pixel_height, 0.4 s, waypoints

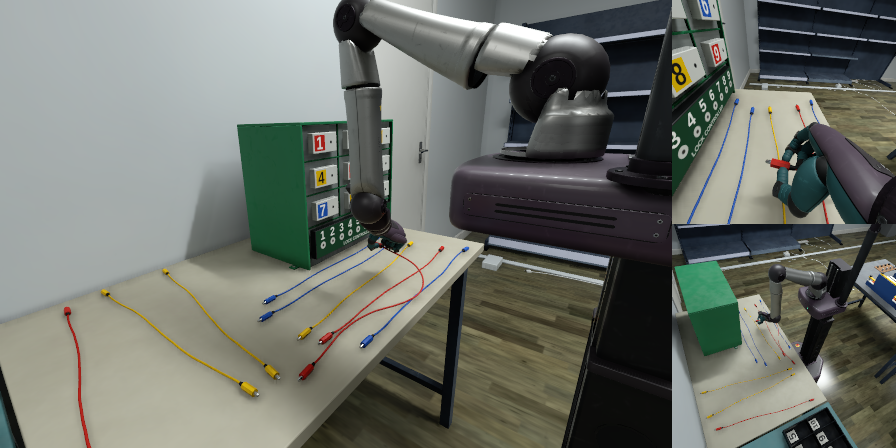R 111 343 835, -22 86 46, 87 -4 49, 2, tips 18 34 106, 18 57 108, 6 45 63, -10 43 57, -22 42 51. Base. Camera 418, -1 31 95, 100 3 0

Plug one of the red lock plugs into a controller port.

R344252059500464501498t501507497i501493496m500500500r500500499l500500500 B500500500
